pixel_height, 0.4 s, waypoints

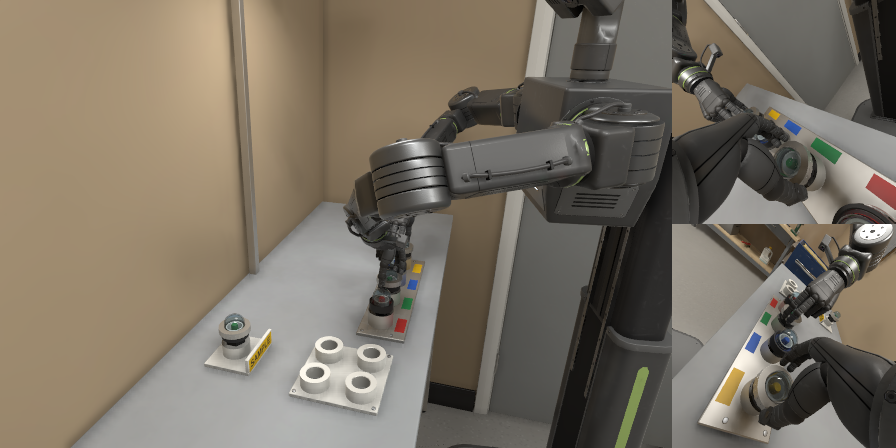R 173 474 1066, 1 100 1, -49 2 -87, 60, tips 13 2 104, 20 75 105, 4 75 105, -9 35 47, -18 35 43. L 125 475 896, 0 100 -1, -56 -1 -83, 60, tips 11 -3 104, 20 -75 106, 5 -75 105, -9 -36 47, -18 -35 43. Base. Camera 547, 0 37 93, 100 -1 0

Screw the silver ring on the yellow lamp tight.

R402243073498443500501t500500500i500500500m500500500r500500501l501499501 L388273074500444500501t501500500i500500499m500500500r500502504l501503504 B500500500
